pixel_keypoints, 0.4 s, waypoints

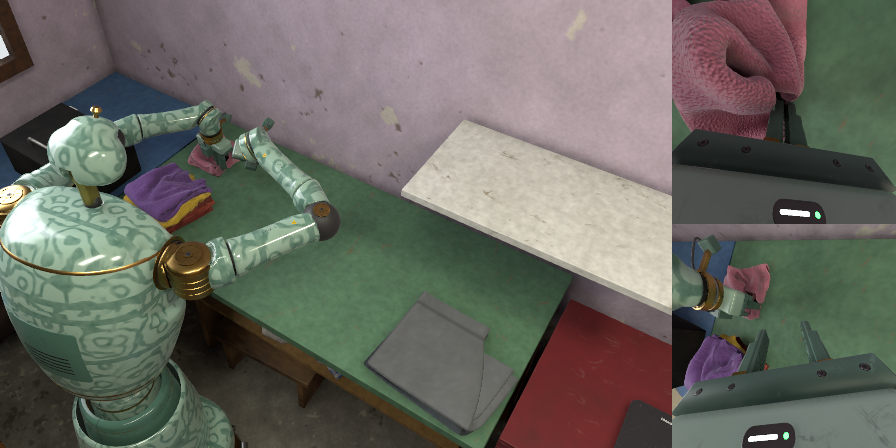R -241 -185 1760, -18 8 98, 96 22 16, 45. L -366 -189 1952, 7 62 78, 77 46 -44, 4. Base. Camera 1296, 0 -69 -72

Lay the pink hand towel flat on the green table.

R420410482405410482428415484 L367315439383355448380353445
